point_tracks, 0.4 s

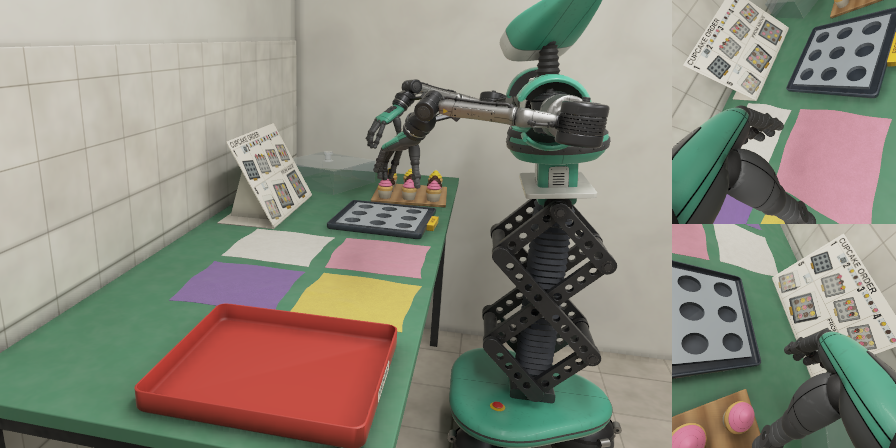R 183 -284 2128, -3 95 30, -85 14 -51, 96, tips 15 -12 123, 21 106 124, 4 106 125, -13 107 122, -28 104 102. L 169 -114 1526, -1 96 29, 52 26 -81, 96, tips 15 12 123, 21 -106 124, 4 -106 125, -13 -107 122, -28 -104 102. Base. Camera 585, 2 -95 -30
0: (388.4, 108.7, 2.091)
1: (399.6, 141.8, 2.157)
2: (373.2, 144.1, 2.098)
3: (0.015, -0.012, 0.123)
4: (0.021, 0.106, 0.124)
5: (0.004, 0.106, 0.125)
6: (-0.013, 0.107, 0.122)
7: (-0.028, 0.104, 0.102)
10: (403.8, 130.9, 1.491)
11: (415.9, 182.8, 1.479)
12: (388.0, 173.8, 1.574)
13: (0.015, 0.012, 0.123)
14: (0.021, -0.106, 0.124)
15: (0.004, -0.106, 0.125)
16: (-0.013, -0.107, 0.122)
17: (-0.028, -0.104, 0.102)
base: (0.000, 0.000, 0.000)

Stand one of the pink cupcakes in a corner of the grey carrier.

0: (388.2, 108.8, 2.090)
1: (399.4, 141.8, 2.156)
2: (373.0, 144.2, 2.097)
10: (403.5, 131.3, 1.490)
11: (415.7, 183.2, 1.478)
12: (387.7, 174.1, 1.573)
base: (0.000, -0.025, 0.001)
